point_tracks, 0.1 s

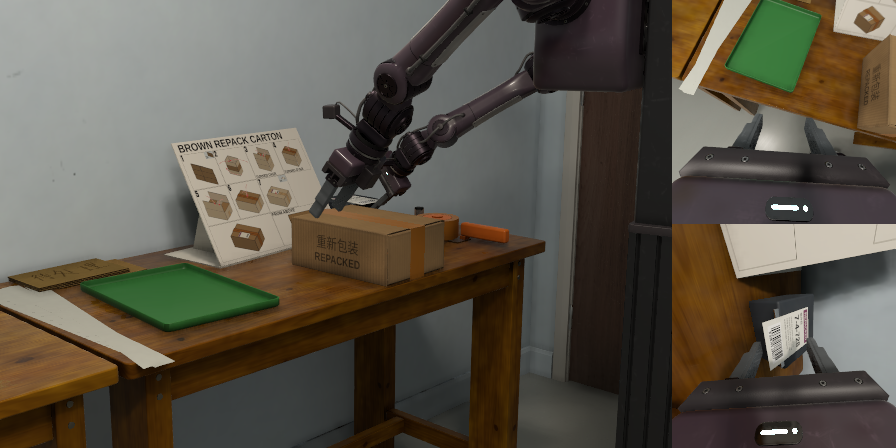R 86 -77 2381, -54 52 66, -46 -84 28, 64. L -13 -31 1608, -47 74 48, 55 -18 81, 60. Base. Camera 520, 0 -98 -21
0: (395.1, 167.5, 2.301)
1: (375.7, 206.9, 2.369)
2: (360.5, 180.0, 2.393)
10: (360.8, 152.3, 1.550)
11: (339.9, 201.7, 1.640)
12: (314.2, 209.1, 1.575)
base: (0.000, 0.000, 0.000)

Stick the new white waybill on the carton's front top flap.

0: (395.2, 167.6, 2.301)
1: (371.9, 200.4, 2.375)
2: (364.1, 186.3, 2.387)
10: (360.7, 152.4, 1.550)
11: (339.8, 201.7, 1.640)
12: (314.1, 209.1, 1.575)
